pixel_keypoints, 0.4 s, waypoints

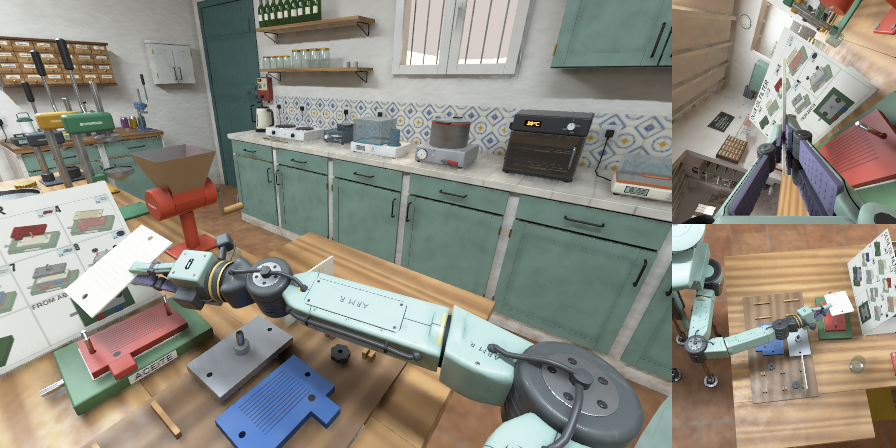R -327 79 537, -96 -6 27, 17 64 75, 2. Base. Camera 1368, 0 -90 -43

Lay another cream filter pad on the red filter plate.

R359638503305615535309628516 B500500499
